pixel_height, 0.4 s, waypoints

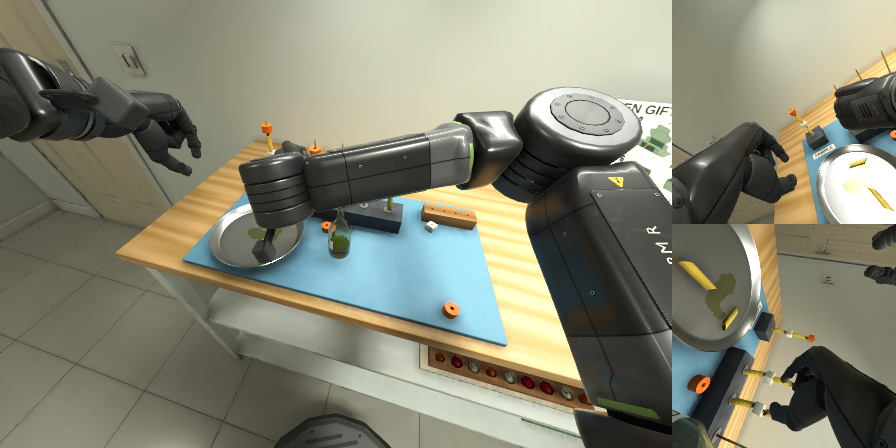R -40 258 396, 54 51 67, -77 -1 64, 19, tips 15 23 124, 15 71 126, 6 43 75, -10 40 66, -21 39 60. L -231 183 330, 1 94 34, -14 34 -93, 10, tips 15 -29 125, 15 -64 126, 6 -44 74, -10 -40 66, -22 -39 59. Base. Head -8 35. Camera 408, 2 70 72, 100 -2 0

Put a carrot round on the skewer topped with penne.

R313220055480540521501t500500500i500500500m500500500r500500499l499500499 L189158225500500500501t500500500i500500500m500500500r500500499l500500500 B500500500
